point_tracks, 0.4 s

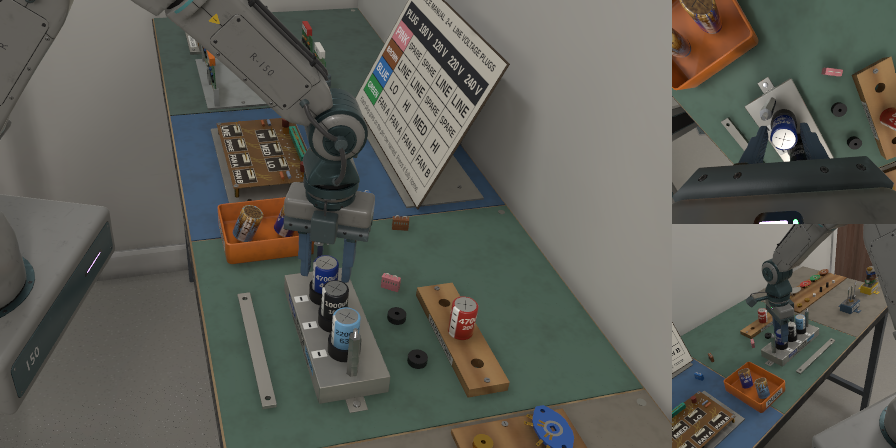R -14 61 1039, -5 80 59, 98 15 -12, 46. Base. Camera 1592, 4 -81 -59
0: (329.4, 195.3, 0.968)
1: (301.7, 263.7, 1.043)
2: (348.6, 271.3, 1.036)
base: (0.000, 0.000, 0.000)

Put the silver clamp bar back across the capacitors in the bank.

0: (321.3, 171.7, 0.939)
1: (293.9, 244.7, 1.013)
2: (342.4, 251.0, 1.007)
